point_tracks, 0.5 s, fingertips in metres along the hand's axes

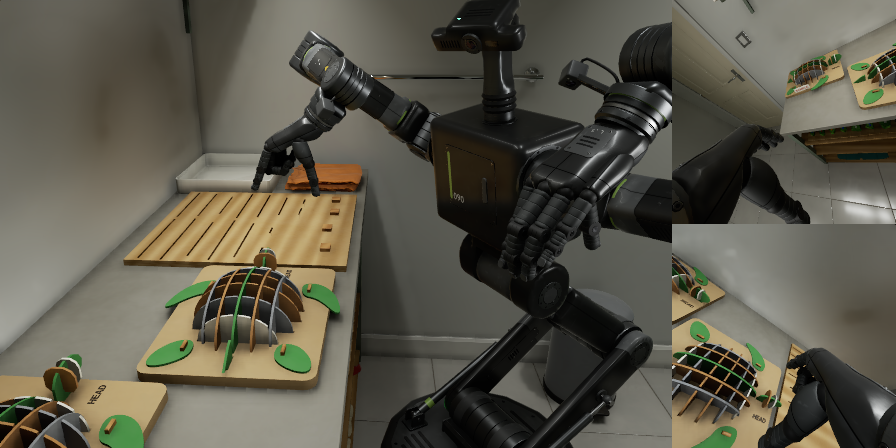R -96 -68 1032, -5 92 38, -99 -11 13, 71, tips 15 -12 123, 15 104 124, 6 44 74, -10 40 66, -21 39 59. L 234 28 596, 1 92 38, 90 -17 39, 96, tips 15 12 123, 21 -106 124, 4 -106 125, -13 -107 122, -28 -104 102. Base. Camera 1362, -1 -93 -38
0: (284.7, 122.6, 0.986)
1: (307.6, 188.9, 1.026)
2: (260.2, 184.0, 1.038)
3 thumb: (0.015, -0.012, 0.123)
4 index: (0.015, 0.104, 0.124)
5 middle: (0.006, 0.044, 0.074)
6 ring: (-0.010, 0.040, 0.066)
7 little: (-0.021, 0.039, 0.059)
10: (568.6, 139.4, 0.551)
11: (590.8, 238.9, 0.619)
12: (509.8, 259.3, 0.574)
13 thumb: (0.015, 0.012, 0.123)
14 index: (0.021, -0.106, 0.124)
15 middle: (0.004, -0.106, 0.125)
16 ring: (-0.013, -0.107, 0.122)
17 little: (-0.028, -0.104, 0.102)
base: (0.000, 0.000, 0.000)

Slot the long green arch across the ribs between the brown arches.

done
